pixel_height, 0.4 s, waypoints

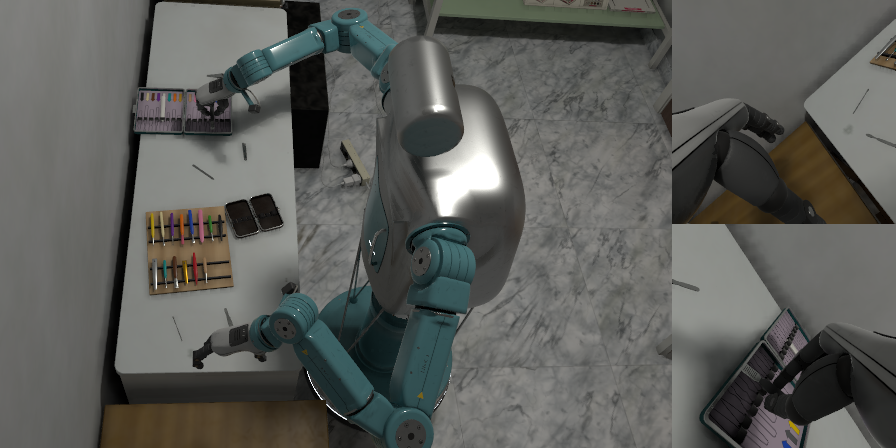R -153 1365 1279, -2 97 25, -100 0 -9, 2, tips 15 34 124, 16 58 125, 6 44 72. L -41 1265 550, 0 100 0, 100 0 9, 96, tips 15 12 123, 21 -106 124, 4 -106 125. Base. Camera 1598, 10 82 57, 99 -13 0

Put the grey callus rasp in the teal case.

R210094226505502500499t500501499i500499499m500500501 L230357334 B500500500
